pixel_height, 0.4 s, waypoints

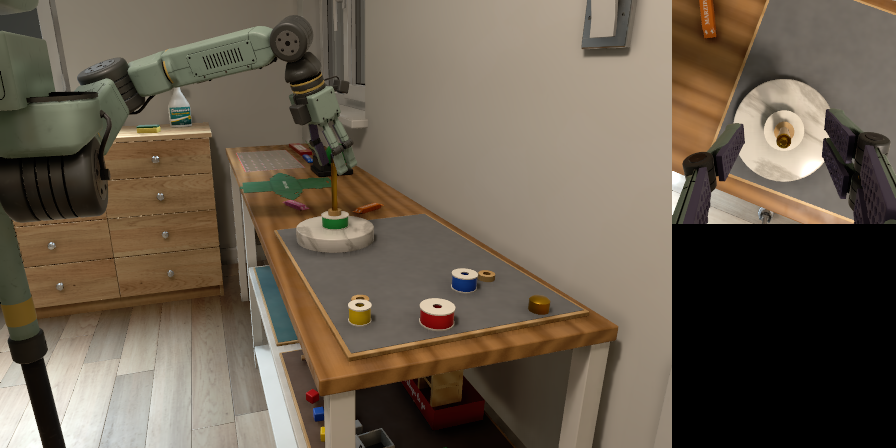R -8 188 998, 28 93 22, 60 0 -80, 66. Base. Camera 369, -1 31 95, 100 2 0

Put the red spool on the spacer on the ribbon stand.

R338138225500505500500 B500500500
